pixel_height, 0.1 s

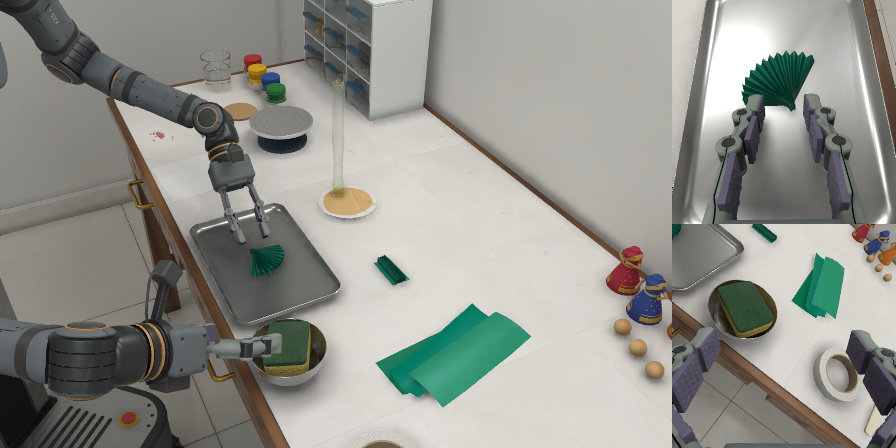R -115 639 590, 61 51 61, 80 -36 -49, 106. L -158 782 992, 34 64 -68, -89 0 -45, 35. Camera 825, 0 61 79, 100 0 0

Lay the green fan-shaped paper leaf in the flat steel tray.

R244336187 L247211081500500500533
